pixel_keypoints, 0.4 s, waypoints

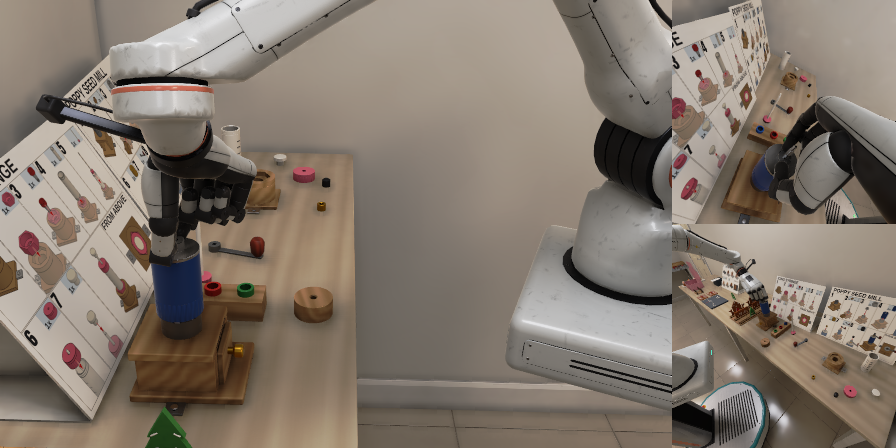R -195 32 850, -17 86 48, 16 -46 87, 8, tips 25 46 154, 25 85 156, 9 64 89, -14 61 79, -31 59 72. Base. Camera 606, 2 -89 -45

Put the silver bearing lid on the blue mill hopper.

R347404499336544497345526502t500499500i500501500m500499501r500500500l501500500 B500500500
